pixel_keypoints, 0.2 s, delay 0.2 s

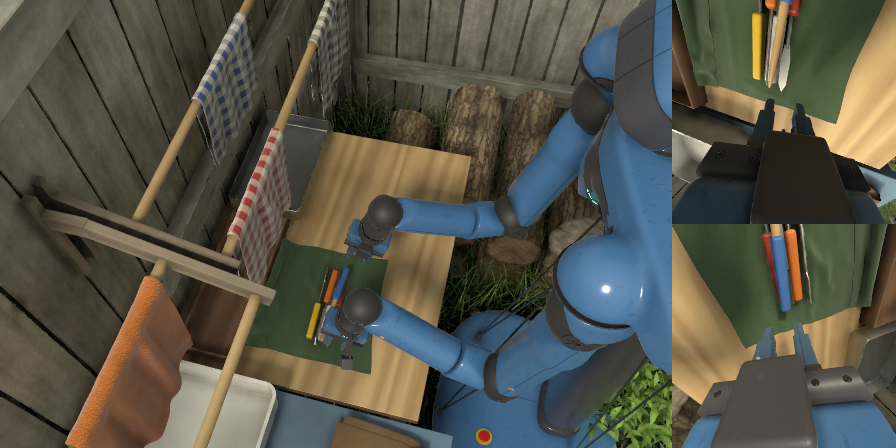R 51 76 1541, -24 44 86, -93 -36 -7, 28. L -1 262 1429, -23 45 86, 93 35 7, 28. Base. Camera 1423, -5 -53 -85

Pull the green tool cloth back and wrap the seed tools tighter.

R543521500542559499524551502 L524650503524682502505673505 B500500500
